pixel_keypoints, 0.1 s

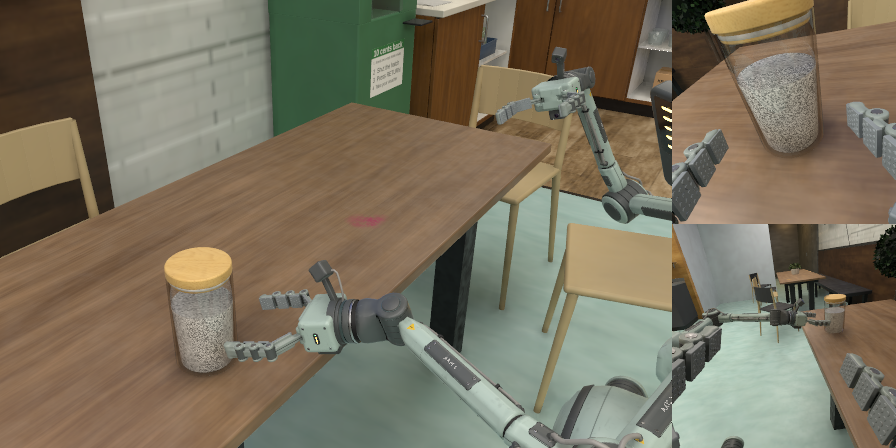R 367 -207 1236, -61 42 -67, -74 1 68, 116. L -140 156 1002, -92 9 37, 30 -44 85, 116. Camera 685, 1 -89 -46

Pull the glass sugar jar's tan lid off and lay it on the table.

R715309500 L456647514405615513367689514
